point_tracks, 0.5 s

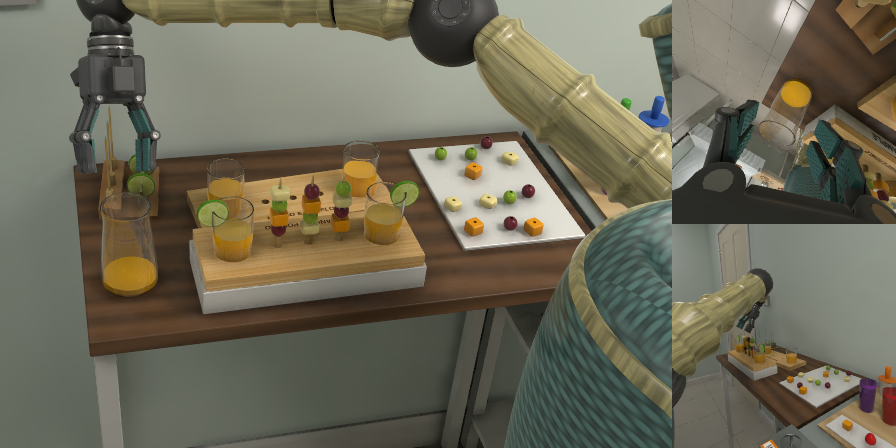R -307 -86 1409, 4 100 6, 85 -6 52, 73. Base. Camera 955, 7 -80 -59
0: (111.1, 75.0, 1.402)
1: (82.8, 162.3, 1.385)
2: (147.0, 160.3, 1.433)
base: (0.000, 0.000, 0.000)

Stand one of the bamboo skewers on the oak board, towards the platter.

0: (107.3, 60.9, 1.397)
1: (86.7, 148.9, 1.406)
2: (130.3, 142.2, 1.458)
